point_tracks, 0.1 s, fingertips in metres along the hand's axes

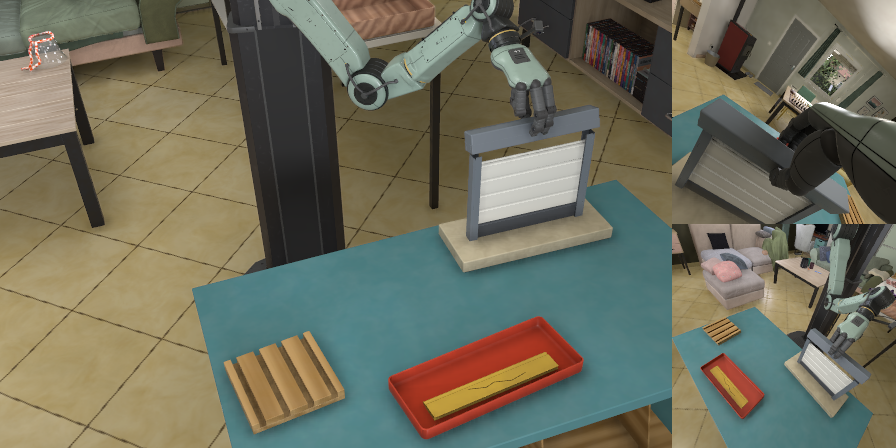R 404 -204 1566, 13 92 37, 24 33 -91, 32, tips 20 30 148, 31 81 149, 8 81 150, -13 52 68. Camera 1900, -7 -79 -61
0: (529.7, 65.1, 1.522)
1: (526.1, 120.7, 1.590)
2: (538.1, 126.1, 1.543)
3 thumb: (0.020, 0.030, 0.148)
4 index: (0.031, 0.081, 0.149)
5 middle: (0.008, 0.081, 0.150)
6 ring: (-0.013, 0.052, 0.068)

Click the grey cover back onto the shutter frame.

0: (529.3, 67.8, 1.525)
1: (527.4, 124.0, 1.586)
2: (536.0, 127.8, 1.553)
3 thumb: (0.022, 0.058, 0.140)
4 index: (0.029, 0.067, 0.146)
5 middle: (0.007, 0.066, 0.145)
